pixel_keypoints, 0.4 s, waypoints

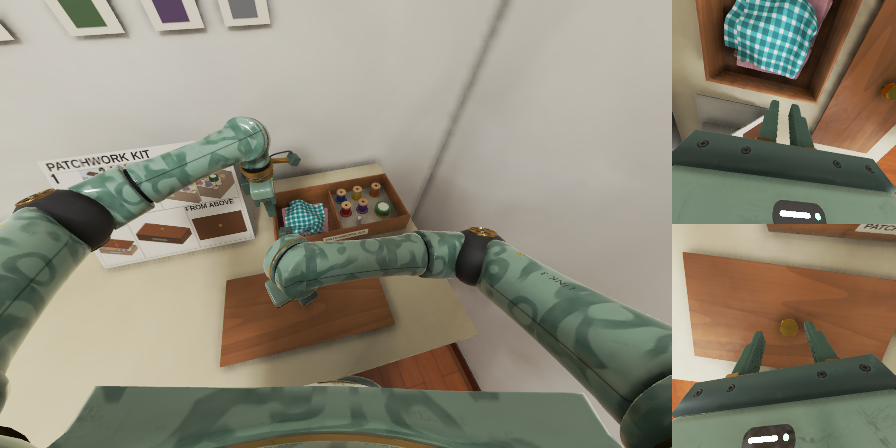R -83 147 510, -13 42 90, 84 -43 33, 55. L -174 -41 605, -1 61 80, 26 77 -58, 15. Base. Head 1 53. Camera 594, 0 -60 -80

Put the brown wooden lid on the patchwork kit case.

R469598617455621595481597591 L422424499434483499433469499 B500500500 E500500
